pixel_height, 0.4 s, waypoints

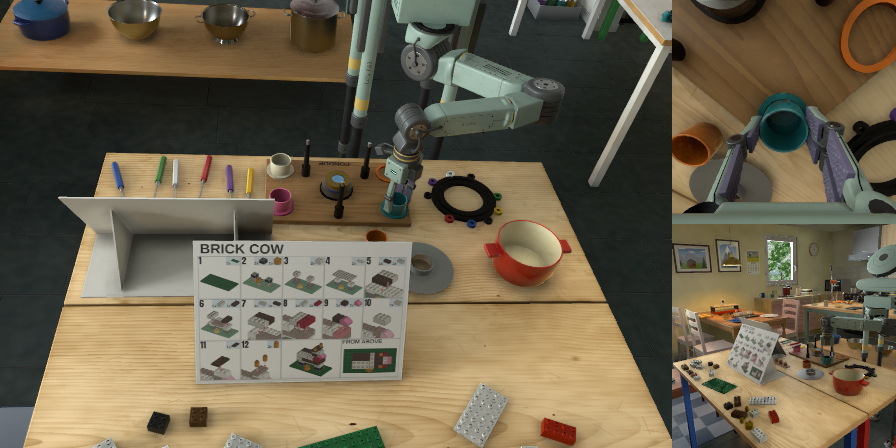R 257 1088 1173, 0 100 0, 67 0 75, 54. Base. Camera 1139, 7 71 70, 100 -9 0

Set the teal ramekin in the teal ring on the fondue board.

R395199050500500501519 B500500500
